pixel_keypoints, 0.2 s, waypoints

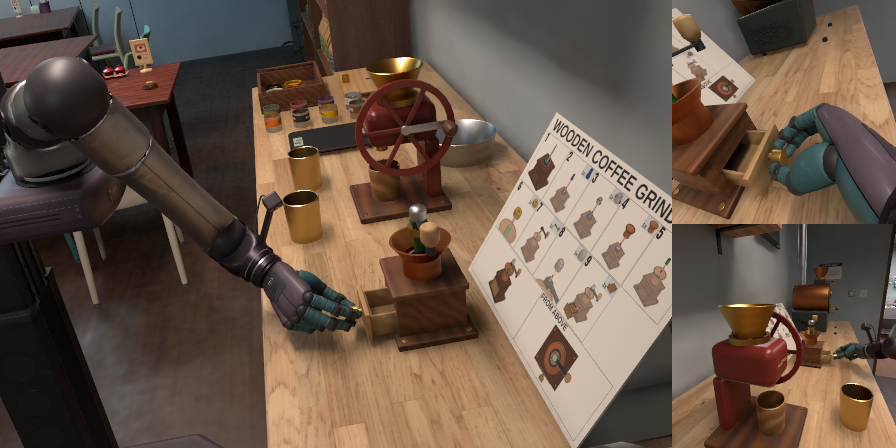R 20 135 1040, 89 38 26, 10 40 -91, 14, tips 16 33 124, 23 63 125, 6 61 126, -9 41 58, -20 38 54. Base. Camera 1555, -12 -88 -47

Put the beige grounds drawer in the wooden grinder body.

R467581502535616497537626509t502524491i499488496m500487494r500500499l500500500 B500500500
